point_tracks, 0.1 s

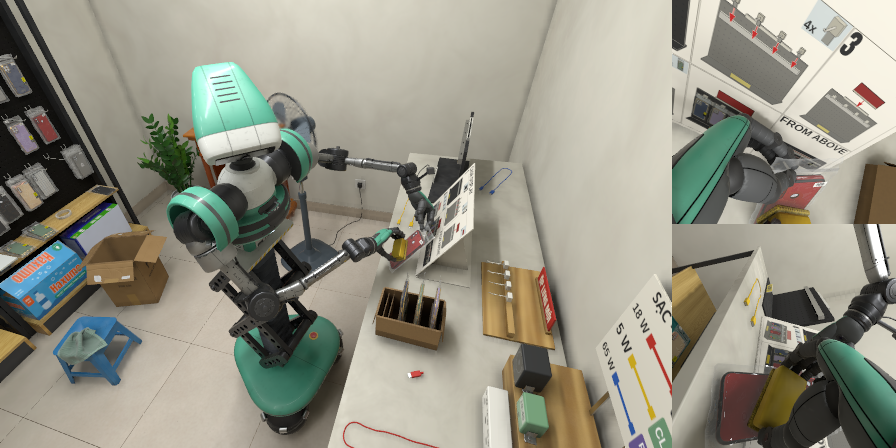R 220 90 1281, 76 46 46, 23 -85 47, 71, tips 15 3 124, 21 89 125, 4 90 125, -12 90 121, -27 85 109. L 319 13 1262, -19 93 -31, -81 -33 -49, 0, tips 15 -41 124, 25 -52 125, 6 -54 125, -10 -43 56, -22 -42 51. Base. Camera 1828, -5 -77 -63
0: (371.3, 232.9, 1.226)
1: (392.5, 258.5, 1.259)
2: (396.3, 236.6, 1.302)
3: (0.015, 0.003, 0.124)
4: (0.021, 0.089, 0.125)
5: (0.004, 0.090, 0.125)
6: (-0.012, 0.090, 0.121)
7: (-0.027, 0.085, 0.109)
10: (426.0, 196.7, 1.300)
11: (420.4, 225.5, 1.258)
12: (424.2, 227.3, 1.267)
13: (0.015, -0.041, 0.124)
14: (0.025, -0.052, 0.125)
15: (0.006, -0.054, 0.125)
16: (-0.010, -0.043, 0.056)
17: (-0.022, -0.042, 0.051)
base: (0.000, 0.000, 0.000)

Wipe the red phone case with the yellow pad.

0: (364.6, 239.0, 1.243)
1: (385.9, 262.2, 1.280)
2: (389.2, 244.2, 1.316)
3: (0.016, 0.018, 0.124)
4: (0.021, 0.081, 0.125)
5: (0.004, 0.086, 0.125)
6: (-0.012, 0.088, 0.122)
10: (425.9, 196.7, 1.300)
11: (420.3, 225.5, 1.257)
12: (424.0, 227.3, 1.267)
13: (0.022, -0.072, 0.108)
14: (0.020, -0.038, 0.118)
15: (0.005, -0.036, 0.114)
16: (-0.010, -0.043, 0.055)
17: (-0.021, -0.042, 0.051)
